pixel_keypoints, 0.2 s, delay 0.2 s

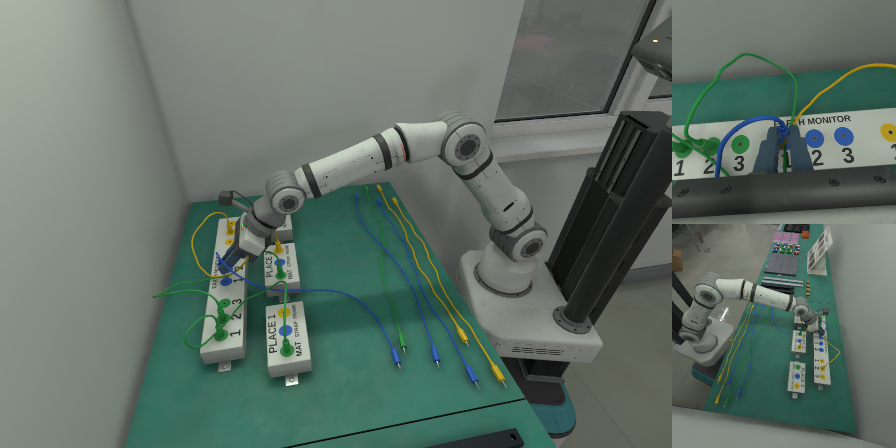R -246 89 790, -65 68 35, -18 -58 80, 12. Base. Camera 1424, -1 -81 -59

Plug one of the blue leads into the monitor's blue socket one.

R420504500389562506390553494
